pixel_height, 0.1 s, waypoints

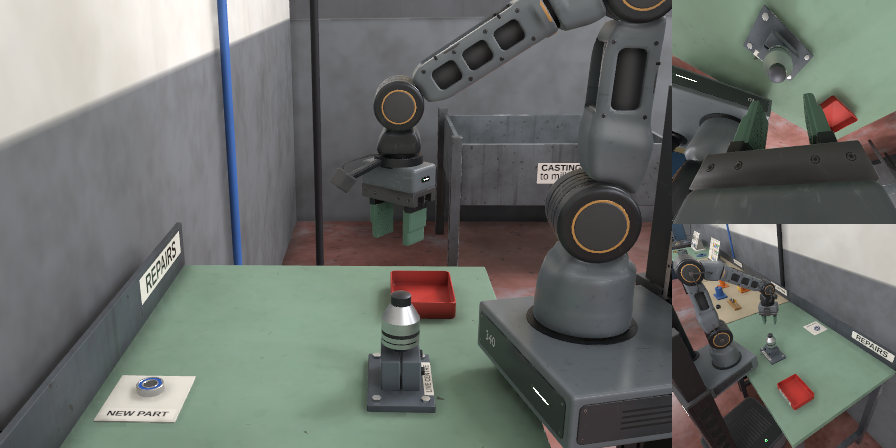R 86 352 1039, 0 100 1, -73 0 68, 46. Base. Camera 603, 0 31 95, 100 1 0

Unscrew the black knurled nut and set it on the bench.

R396270189500522500500 B501500500
